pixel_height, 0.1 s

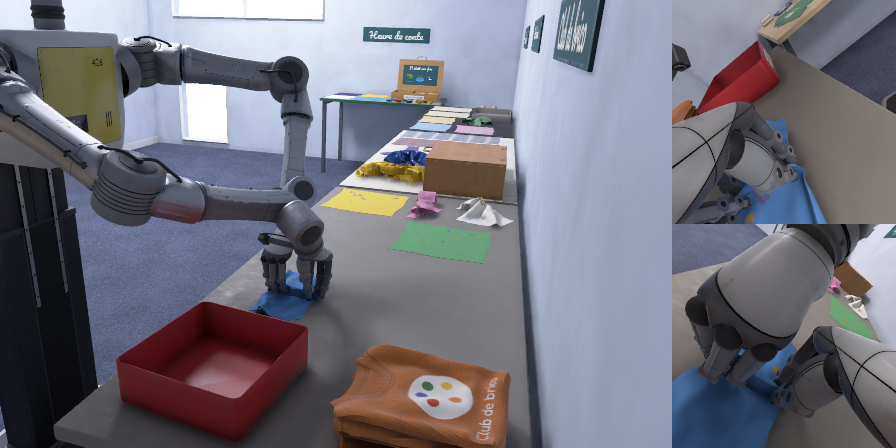R -42 567 1146, 0 100 1, 32 -1 95, 0, tips 16 38 135, 24 55 136, 5 53 136, -11 51 132. L -129 567 1166, 0 100 -1, 31 1 95, 0, tips 16 -37 135, 26 -53 135, 6 -53 136, -11 -52 132. Base. Camera 586, 1 33 94, 100 -3 0

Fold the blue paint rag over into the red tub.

R310290020500500500500t504534485i496480491m500488493r500500500 L274285020500500500500t505464484i494518491m500511495r500500500 B500500500
